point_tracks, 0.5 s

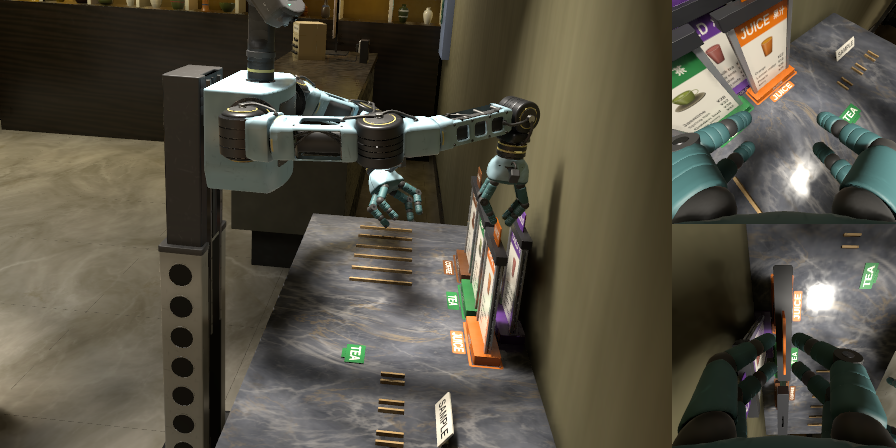R 351 -16 1499, -8 93 35, -99 -10 5, 16, tips 18 -16 131, 19 16 131, -19 16 131, -19 -16 131. L 160 -14 1668, 41 87 -27, -78 17 -60, 63, tips 19 40 123, 19 -40 124, -19 -40 124, -19 40 124. Base. Camera 782, 5 -94 -34
0: (508.4, 161.3, 1.457)
1: (507.6, 216.2, 1.498)
2: (490.7, 214.5, 1.500)
3: (0.018, -0.016, 0.131)
4: (0.019, 0.016, 0.131)
5: (-0.019, 0.016, 0.131)
6: (-0.019, -0.016, 0.131)
10: (380.8, 174.3, 1.701)
11: (389.4, 220.3, 1.643)
12: (414.5, 214.4, 1.693)
13: (0.019, 0.040, 0.123)
14: (0.019, -0.040, 0.124)
15: (-0.019, -0.040, 0.124)
16: (-0.019, 0.040, 0.124)
base: (0.000, 0.000, 0.000)

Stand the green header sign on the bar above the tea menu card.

0: (509.2, 155.0, 1.453)
1: (508.4, 210.3, 1.493)
2: (491.4, 208.6, 1.495)
10: (380.8, 174.3, 1.701)
11: (389.4, 220.2, 1.643)
12: (414.4, 214.4, 1.693)
14: (0.019, -0.039, 0.124)
15: (-0.019, -0.039, 0.123)
